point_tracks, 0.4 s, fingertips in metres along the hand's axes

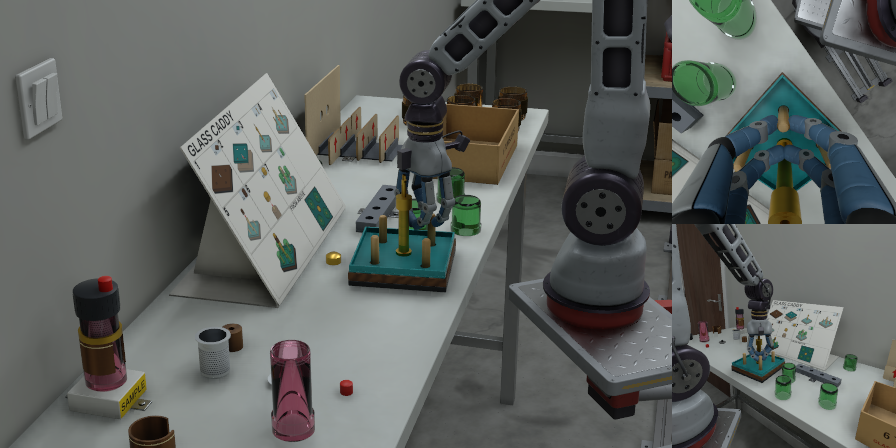R 150 -9 1920, 2 92 40, 56 33 -76, 8, tips 19 -12 146, 18 12 146, -18 5 144, -18 -6 144. Base. Camera 1672, -2 -92 -40
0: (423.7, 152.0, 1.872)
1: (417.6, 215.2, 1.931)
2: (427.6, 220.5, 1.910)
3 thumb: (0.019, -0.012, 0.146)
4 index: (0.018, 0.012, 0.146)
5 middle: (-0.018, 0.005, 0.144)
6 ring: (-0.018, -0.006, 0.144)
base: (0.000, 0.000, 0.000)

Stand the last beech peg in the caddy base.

0: (424.2, 157.1, 1.877)
1: (419.4, 220.8, 1.933)
2: (426.6, 224.6, 1.917)
3 thumb: (0.019, 0.002, 0.140)
4 index: (0.018, -0.009, 0.136)
5 middle: (-0.018, -0.009, 0.137)
6 ring: (-0.018, 0.007, 0.137)
